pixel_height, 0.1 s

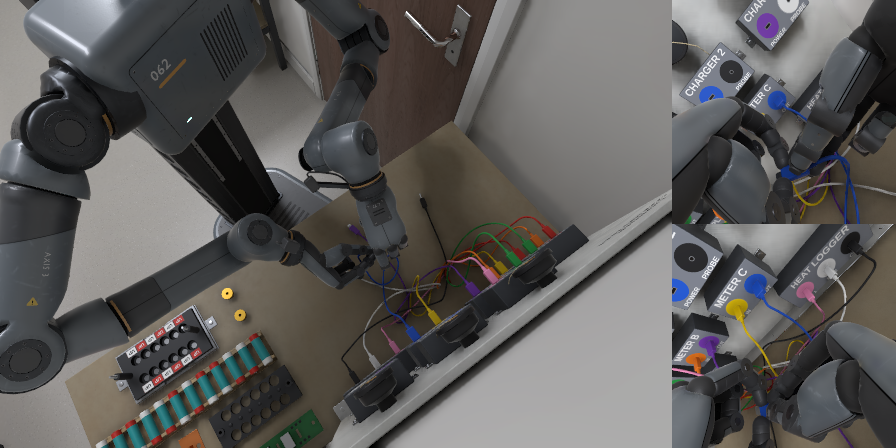R 5 738 193, 88 23 41, 19 63 -76, 0, tips 18 39 123, 24 50 124, 6 53 126, -13 42 59. L 36 743 203, 19 97 -13, -33 18 93, 0, tips 17 -33 107, 25 -56 109, 6 -44 66, -13 -41 58. Base. Camera 911, -7 94 33, 100 8 0

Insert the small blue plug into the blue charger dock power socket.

R368254172500500500524t498487500i502518500m500516499r500498507 L384248168500500500499t502490496i499511494m500499498r500500500 B500500500
